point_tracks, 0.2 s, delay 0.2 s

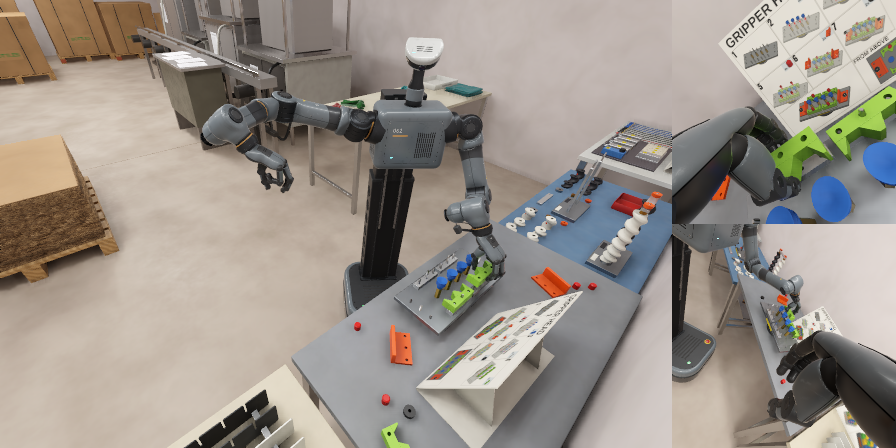R -181 -115 944, -2 80 61, 99 8 -8, 33, tips 17 22 124, 26 71 125, 6 71 124, -13 40 67. L 497 162 1065, -5 79 61, -63 -50 60, 38, tips 16 -20 123, 26 -74 124, 6 -74 124, -14 -42 56. Base. Camera 898, 2 -79 -61
0: (270.5, 147.1, 0.872)
1: (266.3, 184.1, 0.947)
2: (283.4, 185.3, 0.942)
3: (0.017, 0.022, 0.124)
4: (0.026, 0.071, 0.125)
5: (0.006, 0.071, 0.124)
6: (-0.013, 0.040, 0.067)
10: (494.0, 244.2, 0.992)
11: (473.9, 265.9, 1.082)
12: (489.4, 275.9, 1.048)
13: (0.016, -0.020, 0.123)
14: (0.026, -0.074, 0.124)
15: (0.006, -0.074, 0.124)
16: (-0.014, -0.042, 0.056)
base: (0.000, 0.000, 0.000)

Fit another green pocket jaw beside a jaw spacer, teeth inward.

0: (270.6, 147.1, 0.872)
1: (266.4, 184.0, 0.946)
2: (283.4, 185.3, 0.942)
4: (0.025, 0.072, 0.125)
5: (0.006, 0.072, 0.124)
10: (492.8, 246.6, 0.999)
11: (474.8, 269.2, 1.085)
12: (486.2, 276.6, 1.059)
13: (0.020, -0.050, 0.114)
14: (0.025, -0.057, 0.120)
15: (0.006, -0.058, 0.119)
16: (-0.013, -0.042, 0.056)
